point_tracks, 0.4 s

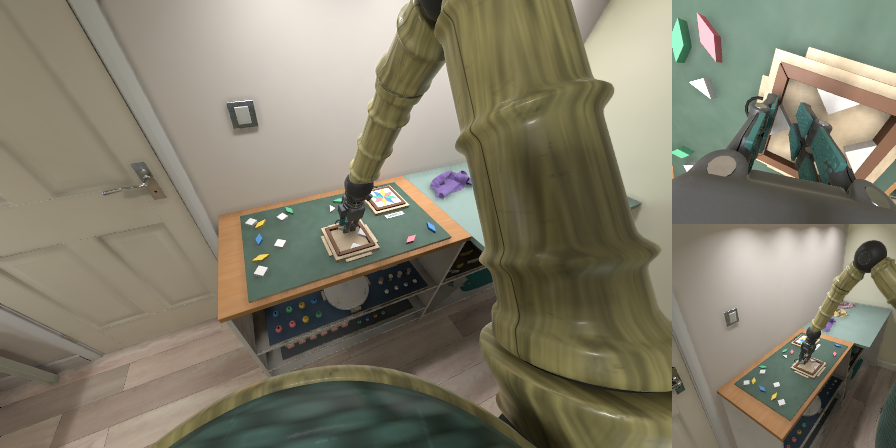R 46 3 866, -10 53 84, 35 81 -47, 27. Base. Camera 642, 0 -73 -68
0: (351.8, 205.2, 0.765)
1: (344.5, 218.9, 0.877)
2: (349.1, 228.7, 0.855)
base: (0.000, 0.000, 0.000)

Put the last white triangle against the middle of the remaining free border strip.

0: (352.0, 205.0, 0.762)
1: (344.6, 218.6, 0.874)
2: (349.2, 228.5, 0.853)
